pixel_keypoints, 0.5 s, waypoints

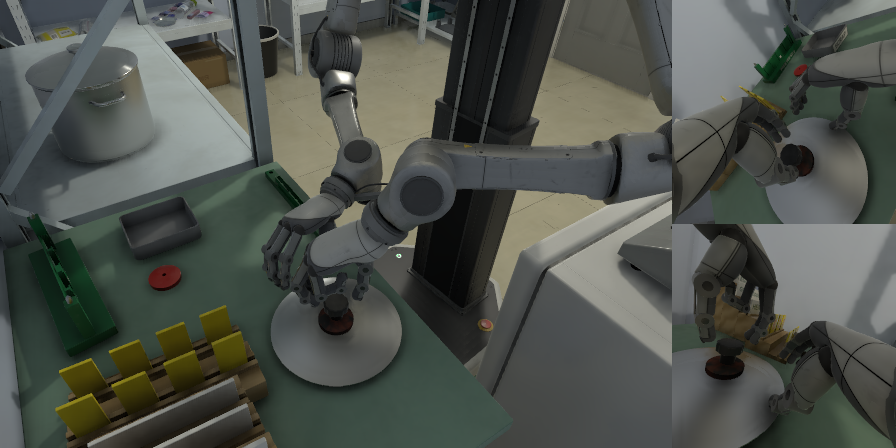R -57 90 789, -16 98 12, -73 -4 -68, 61, tips 12 12 134, 25 90 136, 6 89 135, -11 90 131. L 0 103 713, 2 76 65, 100 -6 5, 48, tips 13 -18 134, 26 -82 136, 6 -83 135, -11 -44 67. Base. Camera 1476, 0 -75 -66

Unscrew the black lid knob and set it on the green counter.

R476477503484580506444584500t499493500i500500500m500500500r500500500 L497512496511620467487580527t501500500i500500500m500500500r500500504 B500500500
